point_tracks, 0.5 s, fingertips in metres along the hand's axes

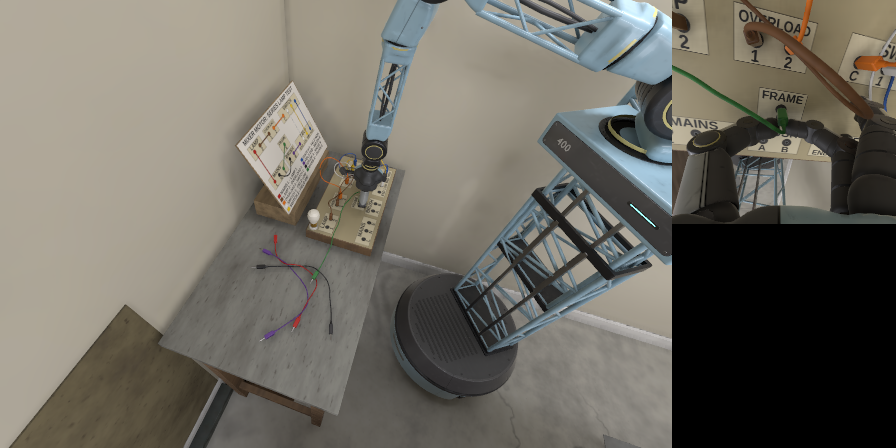R 105 -98 1176, -6 56 83, 19 -81 56, 5, tips 0 -18 157, 30 95 176, 0 10 160, -30 94 177. Base. Camera 1732, 6 -61 -79
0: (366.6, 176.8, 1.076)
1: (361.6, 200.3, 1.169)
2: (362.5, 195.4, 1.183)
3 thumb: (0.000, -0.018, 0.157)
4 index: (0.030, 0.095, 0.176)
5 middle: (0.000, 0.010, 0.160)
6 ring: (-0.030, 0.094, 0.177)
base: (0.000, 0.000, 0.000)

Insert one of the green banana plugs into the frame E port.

0: (365.8, 177.7, 1.081)
1: (361.6, 200.7, 1.174)
2: (362.3, 196.8, 1.186)
3 thumb: (0.000, -0.011, 0.154)
5 middle: (0.000, 0.000, 0.155)
6 ring: (-0.030, 0.094, 0.176)
